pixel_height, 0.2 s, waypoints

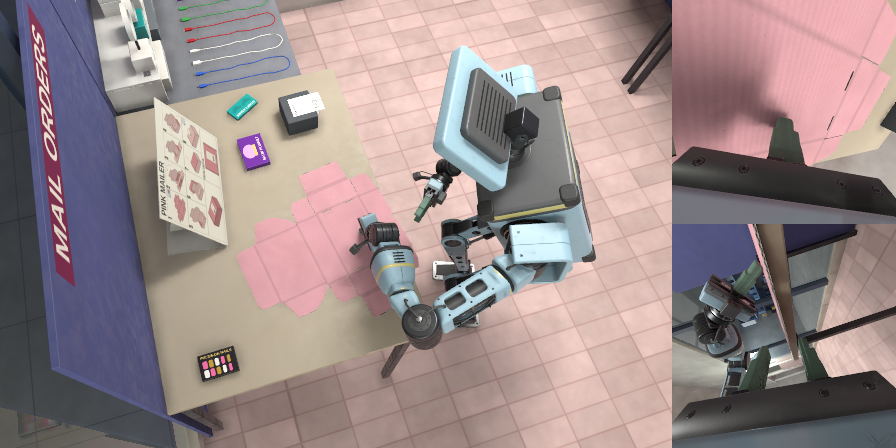R 320 1668 811, -54 12 -83, 13 99 7, 40. L 135 1664 754, -23 86 45, -38 -50 77, 0. Base. Camera 1682, 2 91 42, 100 -3 0

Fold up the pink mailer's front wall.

L362229015 B500500500
